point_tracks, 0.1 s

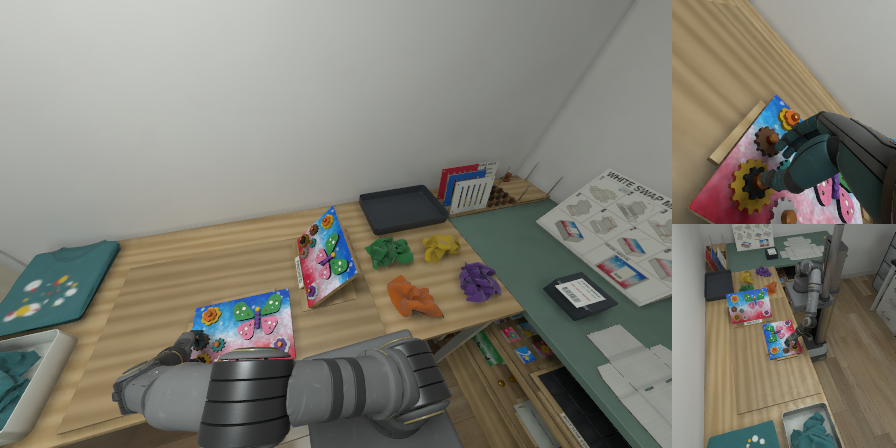R -378 347 606, -1 70 71, -16 -71 69, 28, tips 13 19 105, 18 59 105, 3 59 105. Base. Camera 748, 0 -69 -72
0: (172.5, 336.4, 0.520)
1: (192.6, 361.4, 0.589)
2: (197.5, 342.0, 0.622)
3: (0.013, 0.019, 0.105)
4: (0.018, 0.059, 0.105)
5: (0.003, 0.059, 0.105)
base: (0.000, 0.000, 0.000)

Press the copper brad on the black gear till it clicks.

0: (169.8, 335.4, 0.511)
1: (188.6, 368.0, 0.569)
2: (197.2, 334.8, 0.624)
3: (0.016, 0.000, 0.104)
4: (0.018, 0.073, 0.105)
5: (0.003, 0.073, 0.105)
